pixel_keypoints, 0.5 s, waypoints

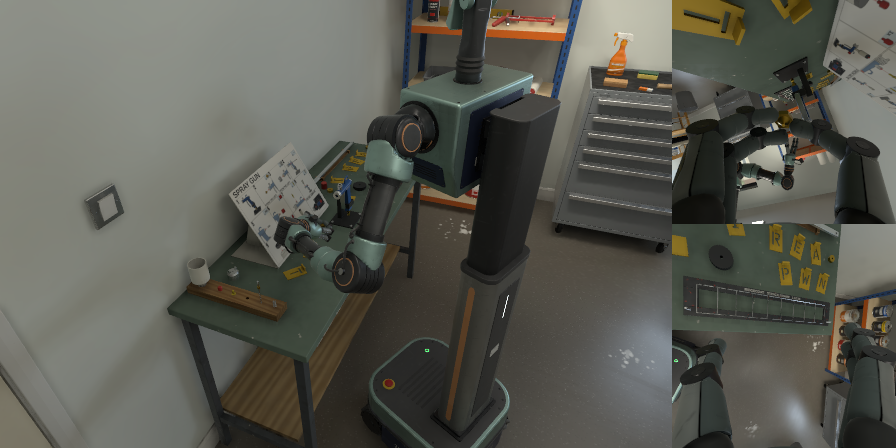R 312 -378 1792, -17 45 87, 26 -83 48, 126, tips 0 -75 146, 12 74 147, -12 74 147. L -40 1 1493, 42 -9 90, -72 -64 27, 5, tips 0 14 130, 12 -14 132, -12 -3 129. Base. Camera 979, -3 -82 -57

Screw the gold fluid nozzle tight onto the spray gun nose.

R586328500i500500500m500500500 L477493534491465518495467520t500496497i500508496m500499500 B500500500
